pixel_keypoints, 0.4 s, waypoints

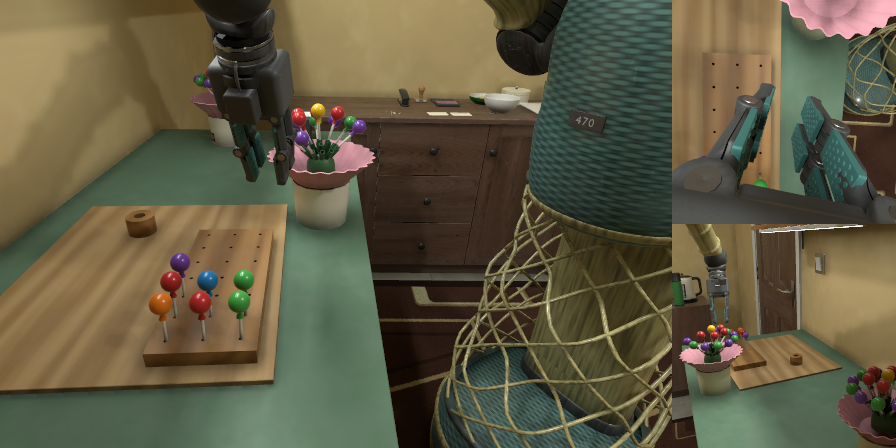R -90 -84 572, 4 66 75, 98 12 -16, 30. Camera 380, 2 -89 -46

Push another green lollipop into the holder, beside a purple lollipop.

R408375410386525336429529360
